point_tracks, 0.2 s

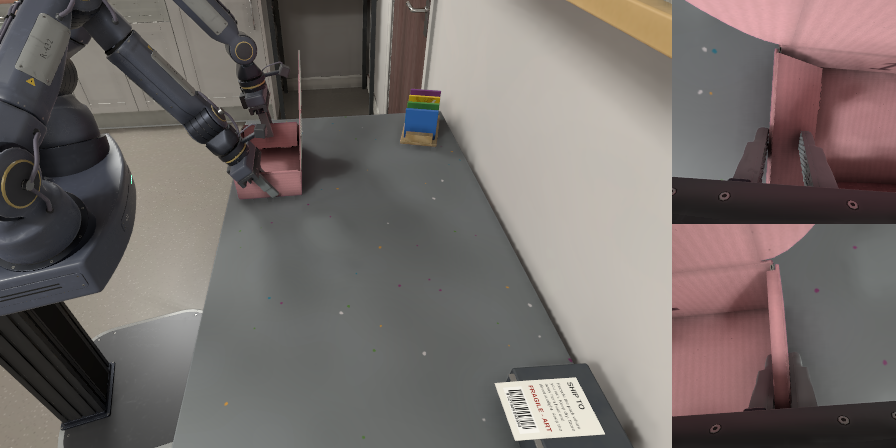R -155 -84 1020, 56 59 59, 7 67 -74, 9. L -185 -263 1154, 21 75 63, 7 63 -77, 29. Base. Camera 629, -3 -75 -66
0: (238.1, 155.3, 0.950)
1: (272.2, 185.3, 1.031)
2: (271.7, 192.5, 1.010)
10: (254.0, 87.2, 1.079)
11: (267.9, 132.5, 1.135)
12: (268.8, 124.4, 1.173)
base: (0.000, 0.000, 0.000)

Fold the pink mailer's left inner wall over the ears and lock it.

0: (237.9, 161.1, 0.959)
1: (273.3, 189.8, 1.037)
2: (272.9, 196.4, 1.017)
10: (250.7, 95.8, 1.091)
11: (270.2, 137.3, 1.153)
12: (270.9, 130.3, 1.182)
